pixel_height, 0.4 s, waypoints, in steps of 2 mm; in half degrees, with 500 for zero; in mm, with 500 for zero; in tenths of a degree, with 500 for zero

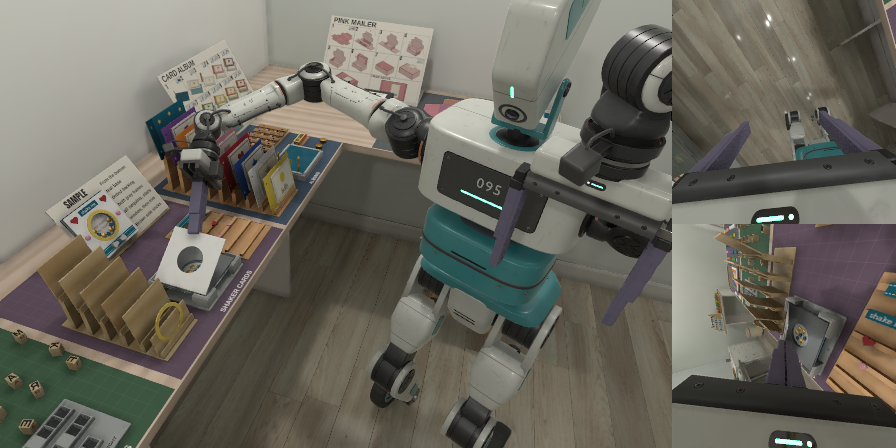R -284 647 782, 0 56 -83, 18 82 55, 1. L 278 385 388, 0 100 0, -76 0 65, 128. Base. Camera 1603, 3 62 78, 100 -4 0

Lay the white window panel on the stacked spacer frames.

R194228478500500500519 L551281609 B500500500
